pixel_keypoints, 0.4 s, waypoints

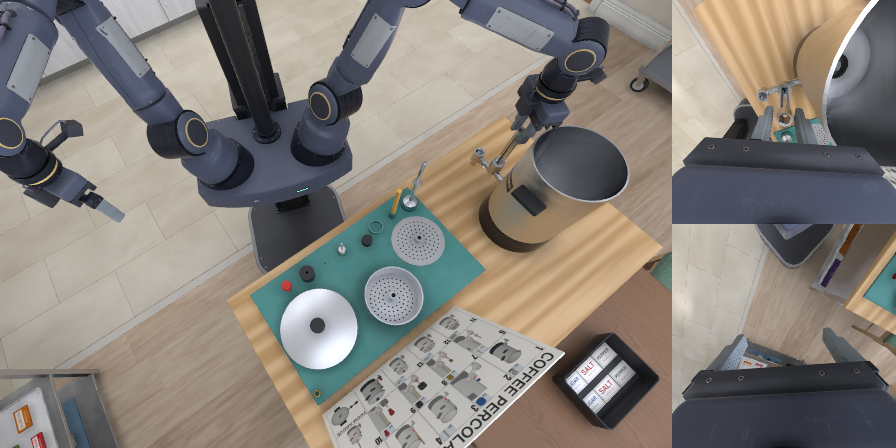R -494 -38 667, 3 41 91, 91 36 -20, 110. L 430 -214 763, 3 40 91, 13 91 -40, 30. Base. Camera 872, -3 -40 -91

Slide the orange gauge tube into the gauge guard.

R210423500 L717288464691367467682337471 B500500500
